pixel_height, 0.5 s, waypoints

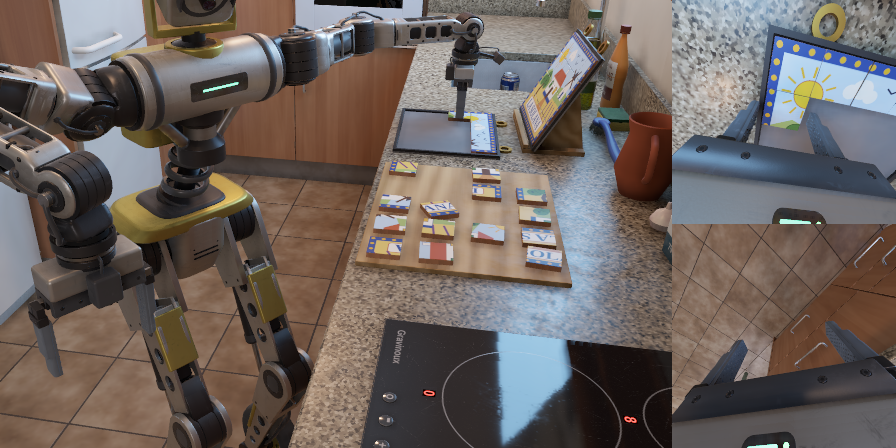R -275 512 655, 0 100 0, 72 0 69, 110. L 329 555 1692, 0 100 1, -17 1 -99, 67. Base. Camera 584, 1 47 88, 100 -1 0

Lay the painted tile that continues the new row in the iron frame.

R102341072 L463106059500501500500
